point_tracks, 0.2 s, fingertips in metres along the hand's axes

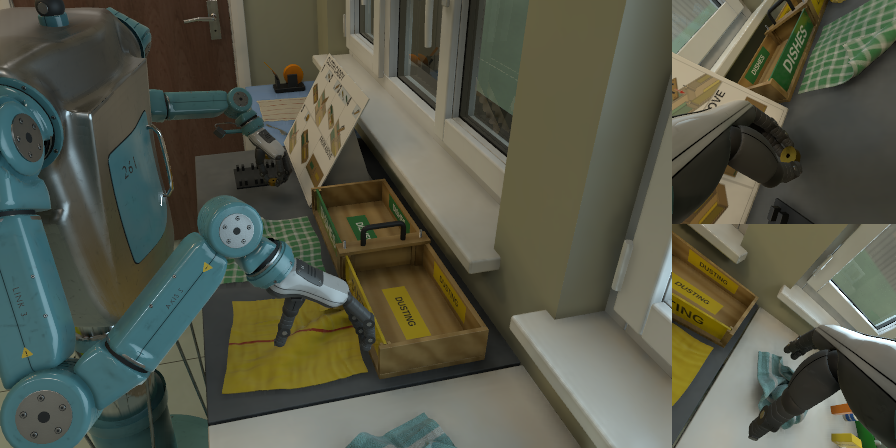R -19 159 800, 2 86 51, 100 -3 0, 96, tips 15 -12 123, 21 106 124, 4 106 125. L -169 -118 1548, 2 86 51, -89 -22 40, 19, tips 15 -28 124, 21 -63 126, 3 -62 126. Base. Camera 735, -2 -86 -51
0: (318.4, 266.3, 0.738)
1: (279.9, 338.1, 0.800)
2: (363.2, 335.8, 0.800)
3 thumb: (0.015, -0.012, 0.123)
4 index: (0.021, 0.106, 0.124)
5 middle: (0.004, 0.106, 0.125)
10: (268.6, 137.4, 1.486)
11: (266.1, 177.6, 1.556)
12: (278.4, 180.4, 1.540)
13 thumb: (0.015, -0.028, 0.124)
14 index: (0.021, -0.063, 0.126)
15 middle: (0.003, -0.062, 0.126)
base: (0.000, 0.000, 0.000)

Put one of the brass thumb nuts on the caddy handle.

0: (318.6, 266.4, 0.738)
1: (280.0, 338.2, 0.800)
2: (363.3, 335.9, 0.800)
10: (268.2, 121.9, 1.459)
11: (268.0, 164.1, 1.525)
12: (275.8, 165.7, 1.516)
13 thumb: (0.016, -0.038, 0.121)
14 index: (0.020, -0.057, 0.124)
15 middle: (0.004, -0.058, 0.124)
